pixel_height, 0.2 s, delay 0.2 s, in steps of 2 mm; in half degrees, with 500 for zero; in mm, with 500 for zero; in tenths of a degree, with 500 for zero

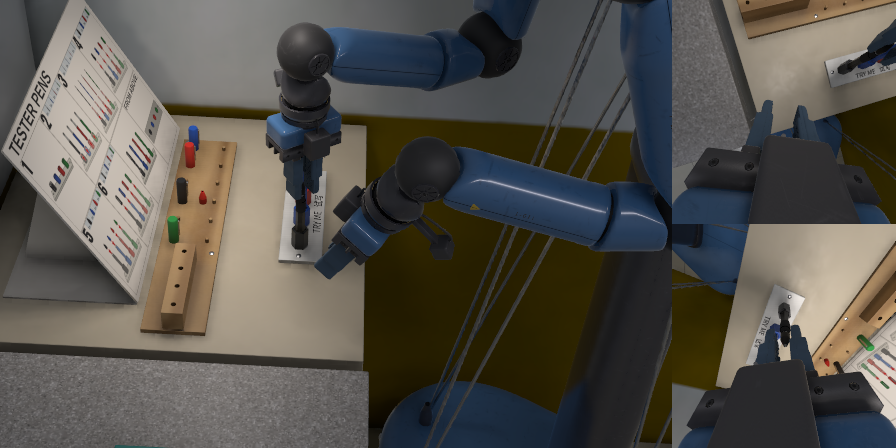R -4 957 1178, 1 100 0, -85 0 -53, 18. L 41 939 1007, -44 87 23, 46 0 89, 30. Base. Camera 1943, 3 66 75, 100 -5 0

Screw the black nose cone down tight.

R301184493500392500500 B500500500
